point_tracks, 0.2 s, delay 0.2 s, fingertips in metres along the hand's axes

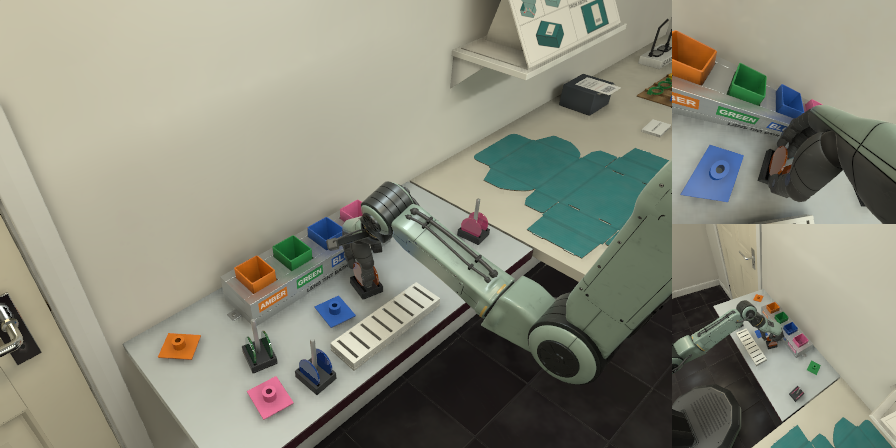R 54 96 1145, 9 81 59, -26 -55 79, 41, tips 19 26 148, 31 90 150, 8 82 148, -14 52 68. Base. Camera 843, -4 -79 -62
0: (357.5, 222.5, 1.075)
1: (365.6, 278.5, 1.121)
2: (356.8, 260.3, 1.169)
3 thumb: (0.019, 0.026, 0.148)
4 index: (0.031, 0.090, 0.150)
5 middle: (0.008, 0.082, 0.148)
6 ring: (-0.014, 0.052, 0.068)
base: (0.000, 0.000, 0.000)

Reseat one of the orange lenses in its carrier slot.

0: (357.7, 224.6, 1.078)
1: (364.7, 278.1, 1.130)
2: (358.0, 264.3, 1.167)
3 thumb: (0.022, 0.035, 0.147)
4 index: (0.030, 0.082, 0.149)
6 ring: (-0.014, 0.052, 0.067)
